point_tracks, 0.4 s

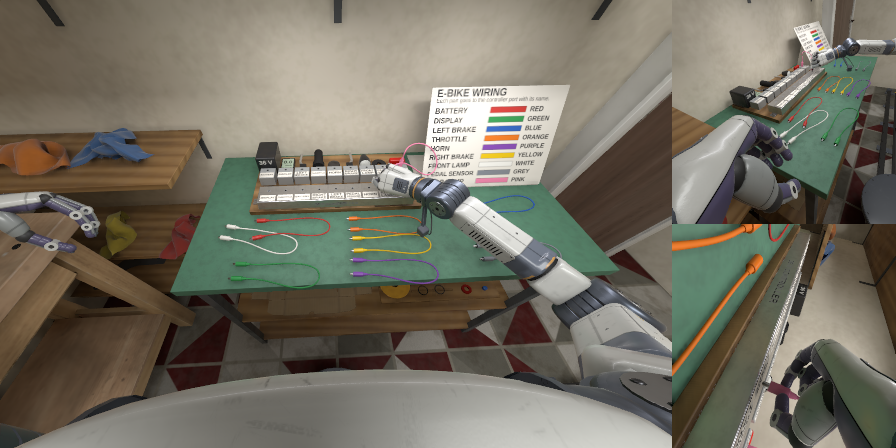R 157 -143 692, 4 -45 89, -99 -12 -2, 1, tips 18 35 106, 19 56 108, 7 45 62, -10 43 55, -22 42 51. L -495 28 429, 50 69 52, -61 71 -36, 24, tips 15 -28 124, 21 -66 125, 4 -66 125, -12 -67 122, -27 -69 109. Base. Camera 539, 0 -61 -79
0: (393.4, 188.7, 0.585)
1: (389.3, 177.2, 0.692)
2: (382.5, 176.3, 0.692)
3: (0.018, 0.035, 0.106)
4: (0.019, 0.056, 0.108)
5: (0.007, 0.045, 0.062)
6: (-0.010, 0.043, 0.055)
7: (-0.022, 0.042, 0.051)
10: (-3.9, 189.7, 0.367)
11: (65.0, 246.3, 0.422)
12: (88.3, 229.5, 0.437)
13: (0.015, -0.028, 0.124)
14: (0.021, -0.066, 0.125)
15: (0.004, -0.066, 0.125)
16: (-0.012, -0.067, 0.122)
17: (-0.027, -0.069, 0.109)
base: (0.000, 0.000, 0.000)

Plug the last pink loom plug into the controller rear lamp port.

0: (393.2, 189.7, 0.587)
1: (389.0, 178.0, 0.695)
2: (382.6, 177.2, 0.694)
3: (0.019, 0.047, 0.100)
4: (0.021, 0.044, 0.101)
6: (-0.010, 0.043, 0.056)
10: (-3.8, 189.6, 0.367)
11: (65.2, 246.1, 0.422)
12: (88.3, 229.5, 0.437)
